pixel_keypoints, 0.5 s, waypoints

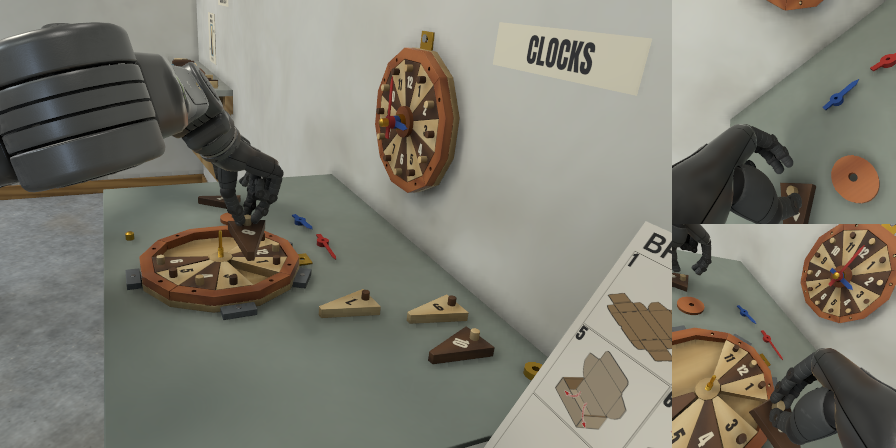R -135 -15 824, -7 88 47, 68 -30 67, 4, tips 15 35 124, 23 52 125, 6 55 125, -10 43 56, -22 42 51. L -225 -96 1189, -6 92 38, -90 12 -42, 30, tips 15 -24 125, 24 -70 125, 6 -70 126, -10 -40 66, -22 -40 59. Base. Camera 455, 5 -92 -39

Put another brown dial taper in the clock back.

R360345617355450611360443610t500508498i499498499m500495497r500500500l500500500 L394350514386431515405428513t500500500i500500500m500500500r500500500l500500500 B500500500
